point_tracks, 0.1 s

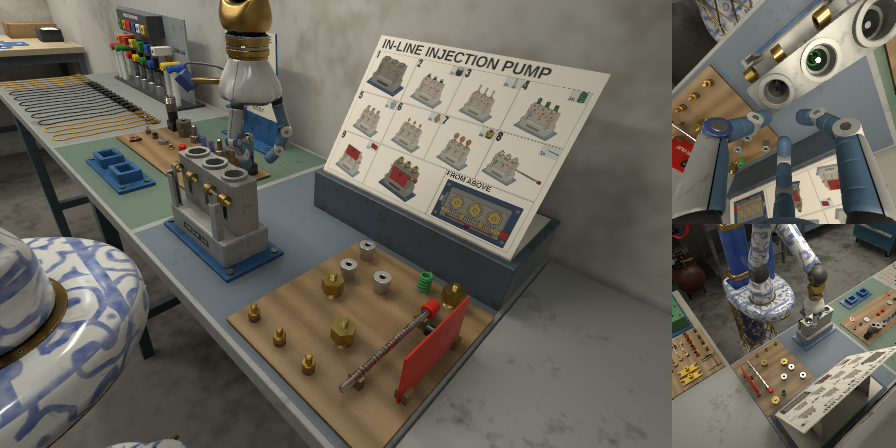R -134 -114 611, -6 84 55, 34 -50 80, 32, tips 0 -24 146, 21 12 146, -21 12 147. Base. Camera 1237, 7 -84 -54
0: (248.7, 77.0, 0.545)
1: (244.8, 159.5, 0.590)
2: (261.3, 148.4, 0.632)
3: (0.000, -0.024, 0.146)
4: (0.021, 0.012, 0.146)
5: (-0.021, 0.012, 0.147)
base: (0.000, 0.000, 0.000)

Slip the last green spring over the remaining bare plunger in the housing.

0: (281.4, 82.4, 0.532)
1: (274.4, 166.3, 0.576)
2: (290.2, 154.7, 0.618)
